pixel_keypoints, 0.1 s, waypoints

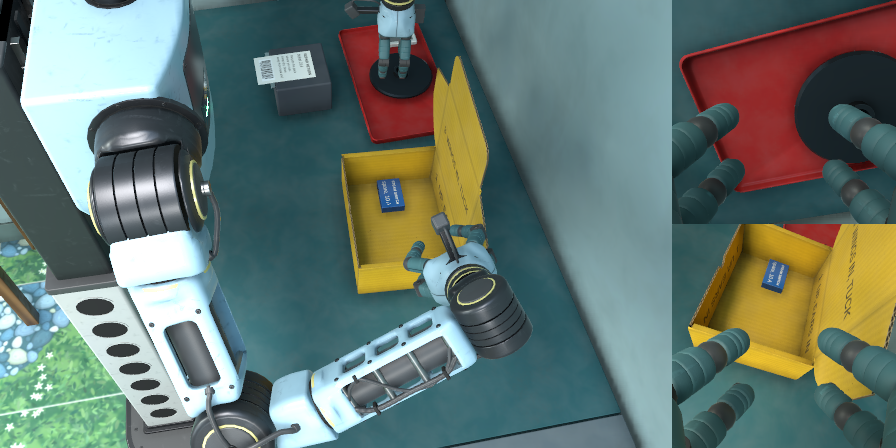R 145 37 929, -8 -27 96, 91 -42 -4, 37, tips 19 -26 131, 19 26 131, -19 26 131, -19 -26 131. L 107 -311 1293, 0 57 82, 4 -82 57, 49, tips 19 32 131, 19 -33 131, -19 -32 131, -19 32 131. Base. Camera 1022, -1 -56 -83

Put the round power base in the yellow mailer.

R628587499585554500626526500t500500500i500500500m500500500r500500500 L569153523558211522570249521t500500500i500501500m500501500r500501500
